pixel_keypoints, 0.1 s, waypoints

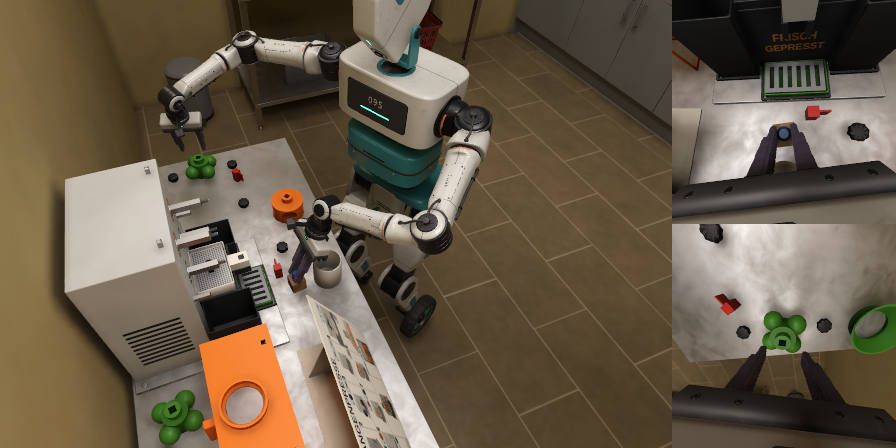R -510 -276 1643, -3 41 91, -100 7 -6, 64. L -120 149 1373, -37 75 55, -46 -67 59, 24. Base. Camera 1190, 0 -66 -75

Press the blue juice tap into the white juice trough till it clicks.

R348353500369382500345384500 L473530500458569495460576505 B500500500
